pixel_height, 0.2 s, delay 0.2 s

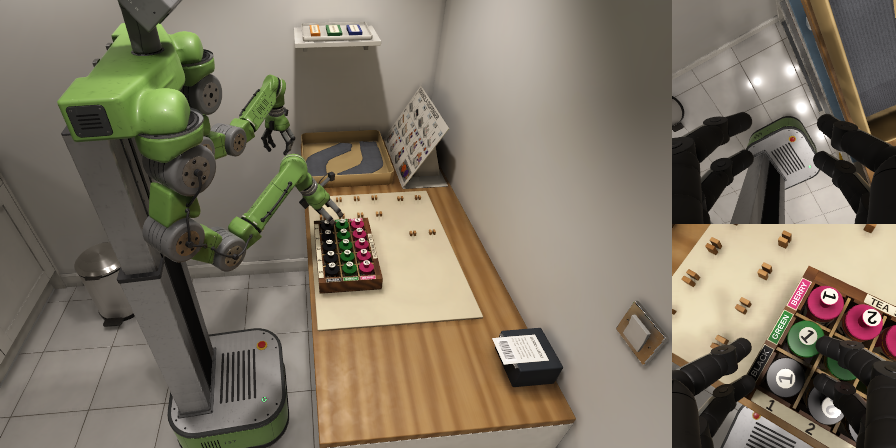R -21 876 1126, 41 87 29, 58 0 -82, 53, tips 18 -35 147, 18 35 147, -18 34 147, -18 -35 147. L -230 855 1528, 0 100 -1, 93 0 -37, 54, tips 18 35 147, 18 -35 146, -18 -35 146, -18 35 147. Base. Camera 992, 0 63 77, 100 0 0

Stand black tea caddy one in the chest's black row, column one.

R319196186500500500501t500500500i500500500m500500500r500500500 L278147137500500500501t500499500i500500500m500500500r500500499 B500500500
